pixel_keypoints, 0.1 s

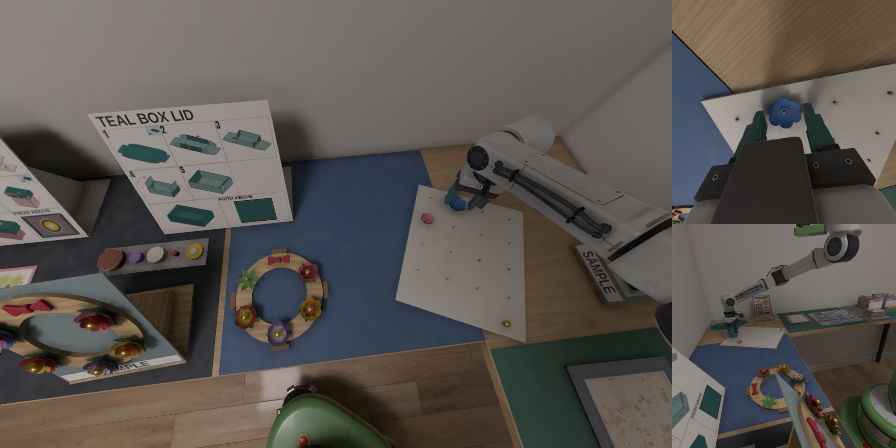R 347 -64 627, 0 41 91, 95 29 -13, 54. Base. Head 29 66. Camera 576, 0 -41 -91

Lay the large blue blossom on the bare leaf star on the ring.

R646429511608461509634472509 B500500500
